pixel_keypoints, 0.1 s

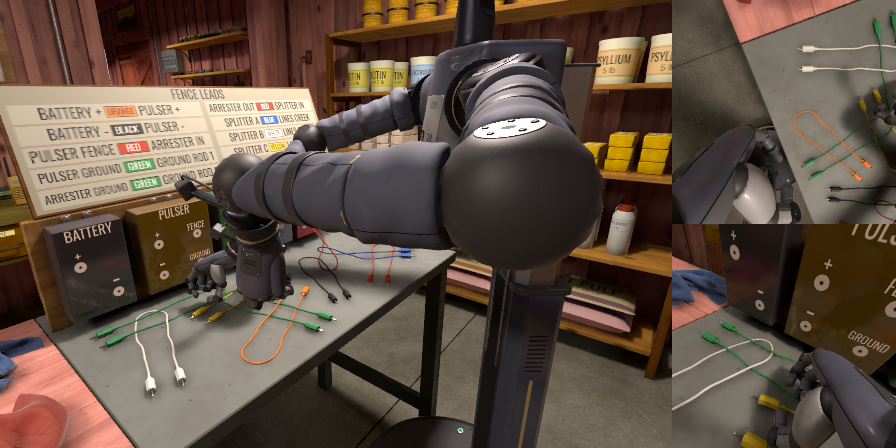R -311 181 884, -19 98 -6, -87 -14 47, 17, tips 17 25 107, 17 70 107, 6 43 74, -10 40 66, -22 39 60. L -99 85 632, 27 19 94, 27 -96 12, 16, tips 17 -25 106, 17 -69 108, 6 -43 74, -10 -40 66, -21 -39 59. Base. Camera 471, -2 -95 -31

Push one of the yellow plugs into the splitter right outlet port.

R375544499370621501361616497t501503499i501498499m500500500r500500499l500500500 L403566500443557501437592500t499500500m500500500r500500500l500500500 B500500500
